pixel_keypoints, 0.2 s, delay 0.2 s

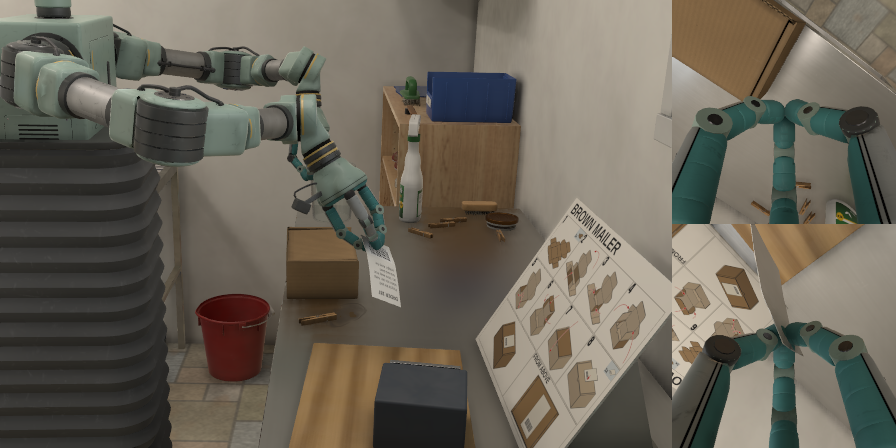R 63 29 1310, 52 85 7, -14 1 99, 0, tips 0 -5 146, 7 5 147, -6 4 146. L -56 -108 1752, 3 100 3, -88 2 47, 2, tips 0 10 144, 7 -4 143, -7 -4 143. Base. Camera 1487, 2 -95 -30

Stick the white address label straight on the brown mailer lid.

R487426519523504561516500557t500511494i485491490m512493492 L483353492476434492486435488t500503502i503498503m496498503 B500500500
